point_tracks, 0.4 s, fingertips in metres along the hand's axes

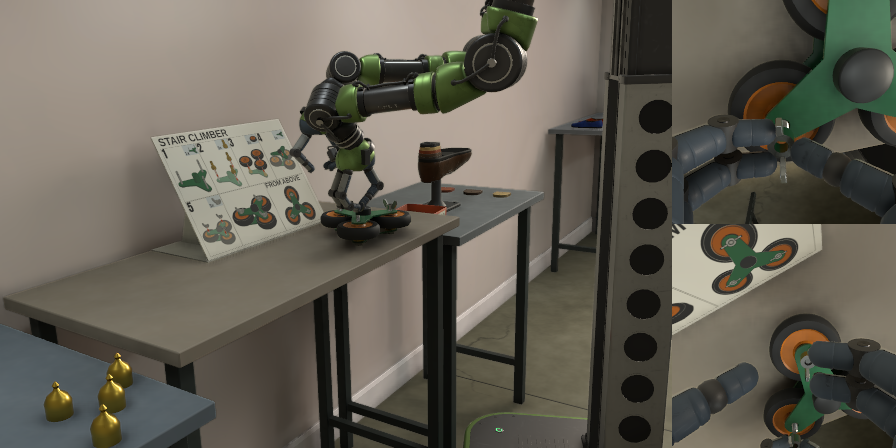R -36 -123 1557, 4 97 25, 86 -16 48, 31, tips 0 -25 130, 12 23 131, -12 23 131. L 47 -31 1441, 5 97 25, 81 -19 56, 8, tips 0 13 129, 12 -13 130, -12 -11 130. Base. Camera 398, -4 -97 -24
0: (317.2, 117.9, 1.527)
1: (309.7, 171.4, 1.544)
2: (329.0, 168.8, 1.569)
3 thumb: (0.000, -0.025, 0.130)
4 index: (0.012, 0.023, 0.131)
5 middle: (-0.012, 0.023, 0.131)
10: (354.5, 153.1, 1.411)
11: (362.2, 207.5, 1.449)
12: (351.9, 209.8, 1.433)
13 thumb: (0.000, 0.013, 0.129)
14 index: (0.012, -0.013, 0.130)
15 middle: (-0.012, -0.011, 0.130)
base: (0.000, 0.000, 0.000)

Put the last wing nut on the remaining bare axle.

0: (317.2, 117.9, 1.527)
1: (309.7, 171.3, 1.544)
2: (329.1, 168.7, 1.569)
4 index: (0.012, 0.024, 0.131)
10: (354.6, 157.0, 1.413)
11: (361.2, 211.4, 1.449)
12: (353.9, 213.2, 1.438)
13 thumb: (0.000, 0.010, 0.128)
14 index: (0.012, -0.009, 0.128)
15 middle: (-0.012, -0.008, 0.129)
